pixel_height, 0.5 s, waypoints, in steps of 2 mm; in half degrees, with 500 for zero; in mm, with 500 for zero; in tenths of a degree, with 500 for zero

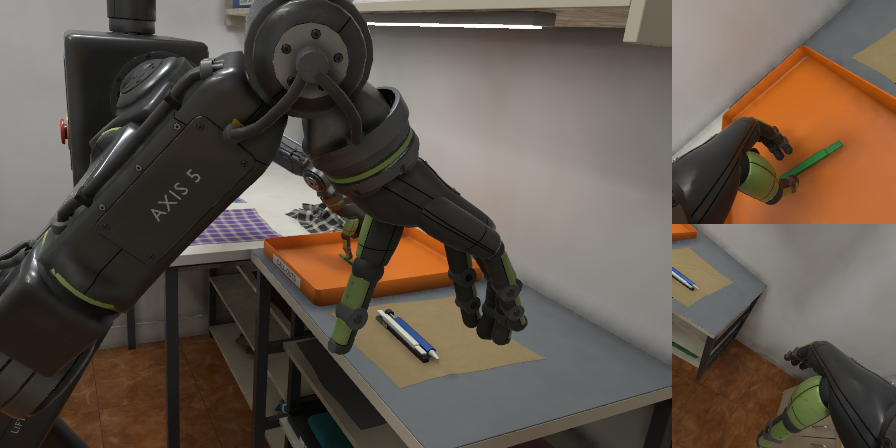R 73 199 385, 0 100 0, 91 0 41, 96, tips 15 -12 123, 21 106 124, 4 106 125, -13 107 122, -28 104 102. L 87 477 1279, 0 100 0, -90 0 -45, 28, tips 15 -25 124, 24 -69 126, 6 -68 125, -10 -40 66, -22 -39 59. Base. Camera 1318, 2 30 95, 100 -7 0

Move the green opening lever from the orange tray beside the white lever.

R413325560500500500500 L357260410t500500500i500500500m500499500r500500500l501500500 B500500500
